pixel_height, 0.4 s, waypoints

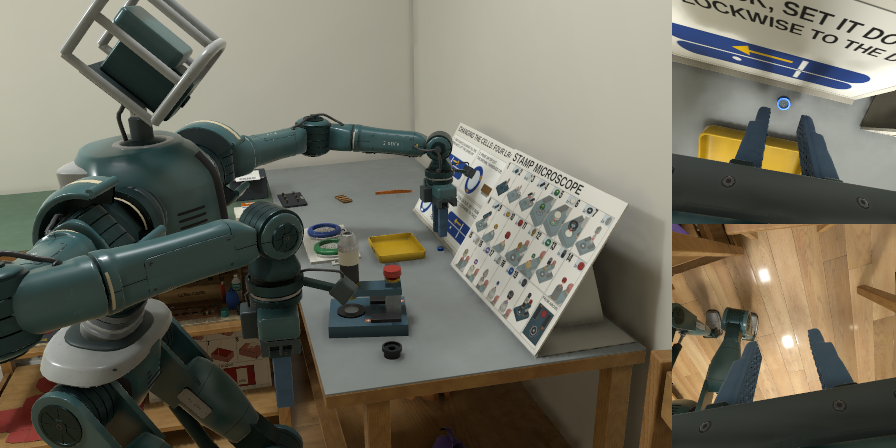R -92 467 716, -1 100 -1, 12 -1 -99, 47. L 225 561 1502, 1 100 0, 19 -1 -98, 28. Base. Camera 616, -2 33 94, 100 5 0

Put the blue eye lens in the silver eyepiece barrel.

R283383149 L440243017500500500500 B500500500
